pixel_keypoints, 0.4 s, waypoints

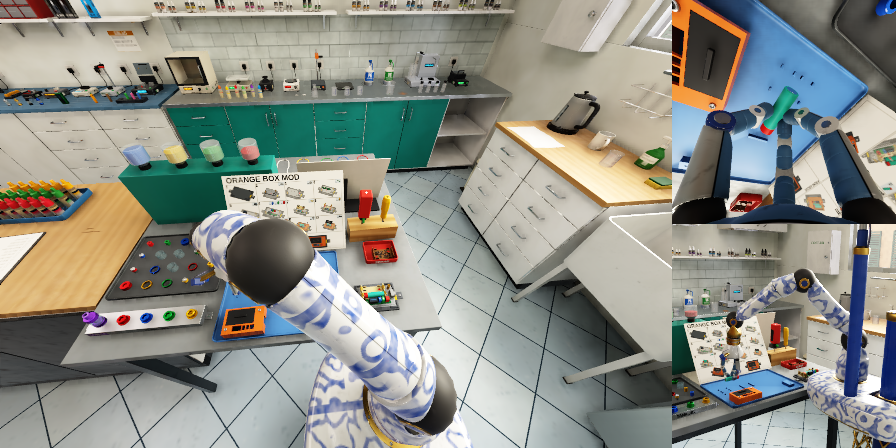R -290 176 707, -2 59 81, -10 -81 58, 8, tips 0 -22 147, 6 4 146, -6 4 146. Base. Camera 718, 0 -68 -73

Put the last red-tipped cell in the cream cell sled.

R451539530458582500458574497t500512495i488492492m512492492 B500500500
